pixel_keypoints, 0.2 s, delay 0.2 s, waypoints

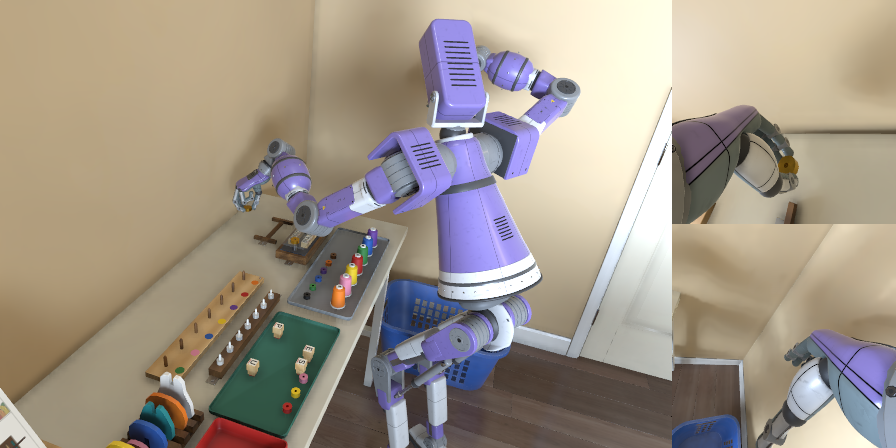R 381 -417 1846, -8 87 48, -59 -43 68, 96, tips 15 -12 123, 21 106 124, 4 106 125, -13 107 122. L -293 -58 1698, -8 87 49, 94 -9 33, 21, tips 15 -28 124, 24 -63 126, 6 -63 125, -10 -41 58. Base. Camera 893, 8 -87 -48

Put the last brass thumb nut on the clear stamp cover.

R610276500616333500592320500 L431420513434470508427469516t501486496i499508498m500507497r500500499 B500500500
